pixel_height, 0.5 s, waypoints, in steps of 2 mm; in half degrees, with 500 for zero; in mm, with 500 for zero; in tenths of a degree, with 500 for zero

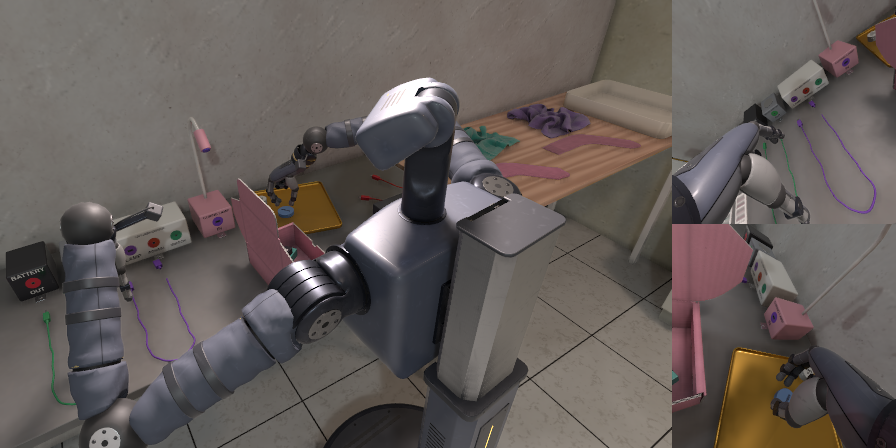R -169 702 1099, 1 100 -1, -98 1 20, 25, tips 15 27 124, 23 67 125, 6 67 125, -10 40 66, -21 39 59. L -442 584 644, 0 100 0, 59 0 -81, 96, tips 15 12 123, 23 -106 124, 6 -106 125, -10 -40 66, -21 -39 60. Base. Camera 1588, -1 58 81, 100 2 0

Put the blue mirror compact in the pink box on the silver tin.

R283197432501486500499t500500500i500499500m500500500r500500499l500500500 L118277502t500500500i500500500m500500500r500500500l499500500 B500500500
